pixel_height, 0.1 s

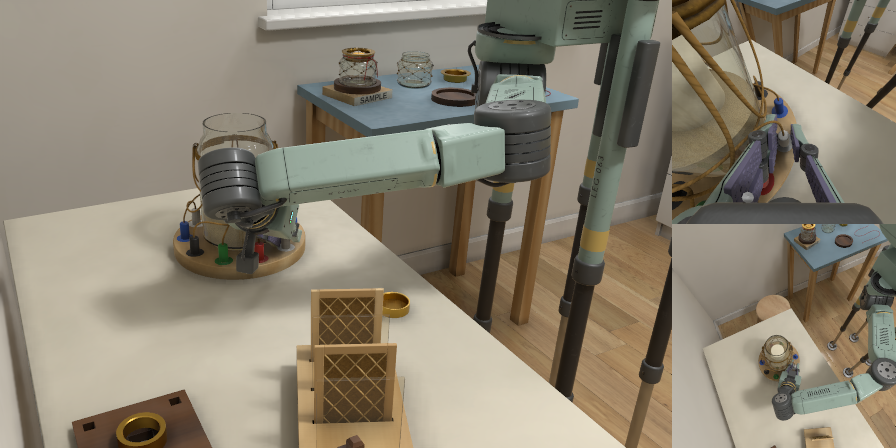R -67 474 933, 21 63 75, 96 3 -29, 17. Base. Camera 522, 1 44 90, 100 -2 0

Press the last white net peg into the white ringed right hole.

R284231048500500500510 B500500500
